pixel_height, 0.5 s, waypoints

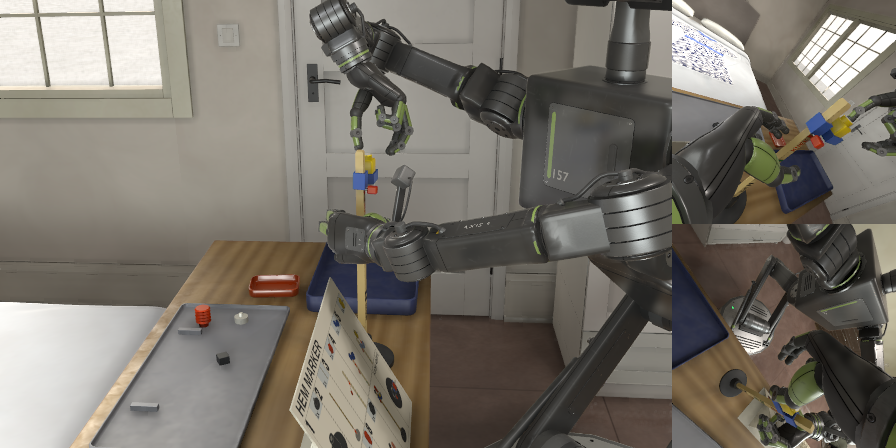R 59 351 1306, -16 93 -32, 97 21 14, 42, tips 15 19 124, 24 75 125, 7 76 125, -10 40 66, -21 39 59. L 28 444 1187, 19 24 95, 98 1 -20, 53, tips 15 -12 124, 24 -80 126, 6 -81 125, -10 -40 66, -22 -39 60. Base. Camera 712, -1 35 94, 100 3 0

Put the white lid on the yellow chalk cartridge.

R365160326514465513501t500500500i500500500m500500499r500500500l500500500 L360219268500500500501t500500500i500500500m501500500r500500500l501500500 B500500500
